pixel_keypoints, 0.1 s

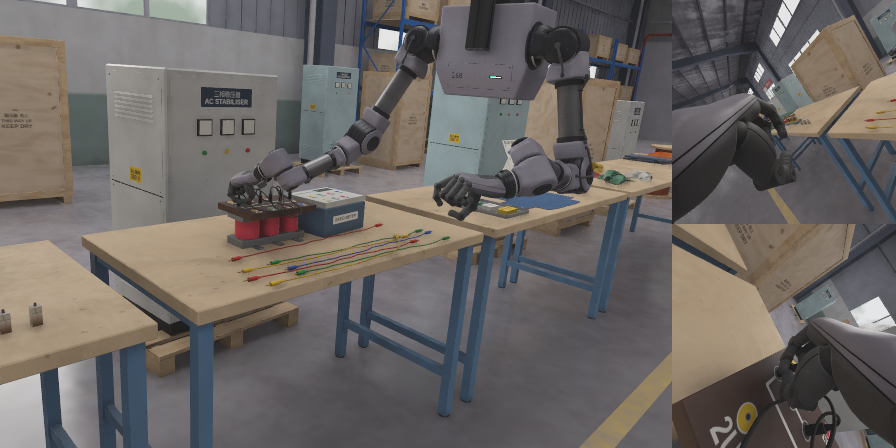R -321 -67 1777, -21 79 57, -92 -35 15, 0, tips 11 39 106, 21 43 106, 5 47 62, -12 44 56, -28 40 51. L 243 -28 1217, -65 74 15, 75 60 29, 10, tips 16 -29 108, 22 -63 109, 5 -44 74, -11 -40 66, -27 -38 59. Base. Camera 552, 7 -96 -26

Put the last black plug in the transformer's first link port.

R407424500406470500400467500t505500500i501510501m500497508r500499505l501497505 L642421500610486500601474500t500500500i500500500m500500501r500500500l500500499
